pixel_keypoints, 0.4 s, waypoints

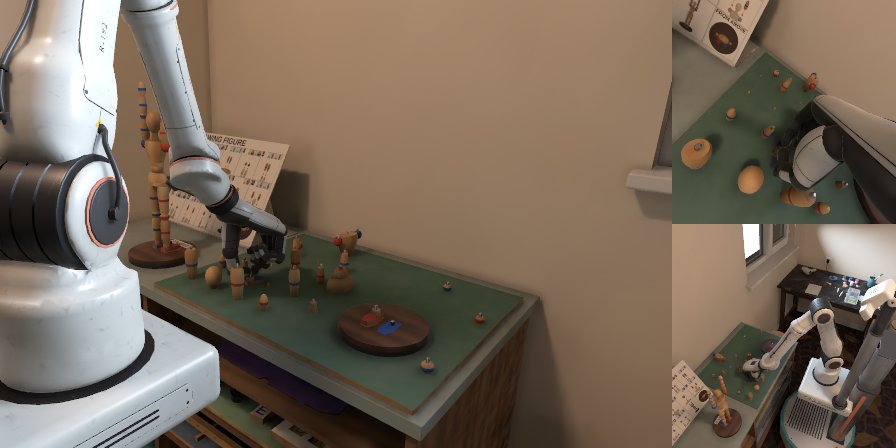R -181 112 1021, -4 96 29, 69 -19 70, 0, tips 24 54 155, 26 80 157, 9 61 105, -14 57 94, -30 55 84. Base. Camera 435, 4 -96 -29

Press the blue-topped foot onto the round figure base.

R414495499411577497420572501t500501499i501495499m500500500r500500500l500500500 B500500500
